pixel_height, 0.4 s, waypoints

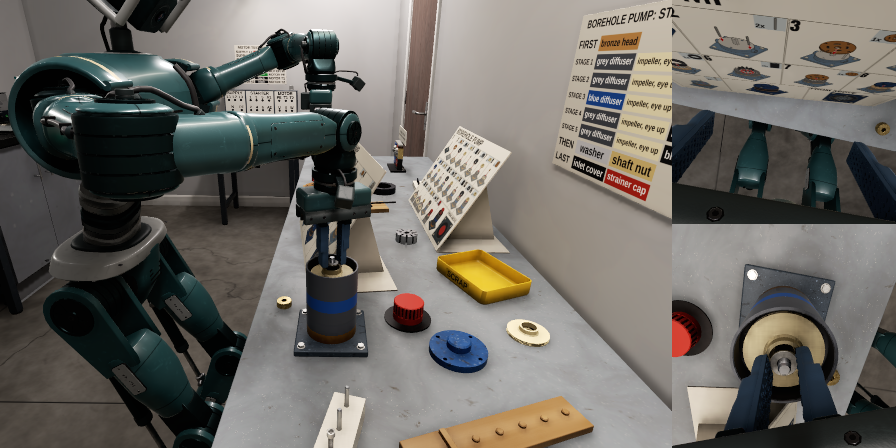R -2 302 609, -1 100 0, -92 -1 -39, 21. L -32 176 948, 0 100 0, 0 0 -100, 110. Base. Camera 457, 1 37 93, 100 -1 0

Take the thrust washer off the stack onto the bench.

R348236200500500500495 L320143280 B500500500
